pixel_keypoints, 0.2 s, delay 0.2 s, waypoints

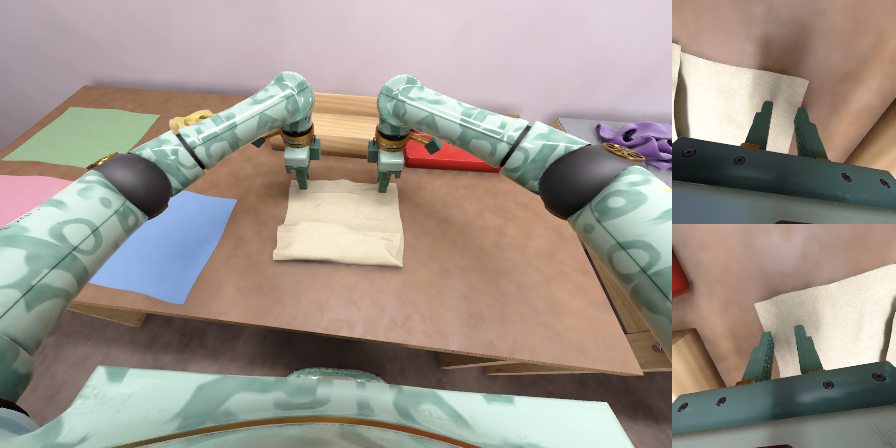R 115 -103 601, 1 54 84, -6 84 -54, 26. L -81 -112 609, -1 55 84, 4 -83 55, 28. Base. Camera 481, 0 -54 -84

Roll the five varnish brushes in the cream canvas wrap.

R553381510545429508545450509 L462377509468425508466446509 B500500500
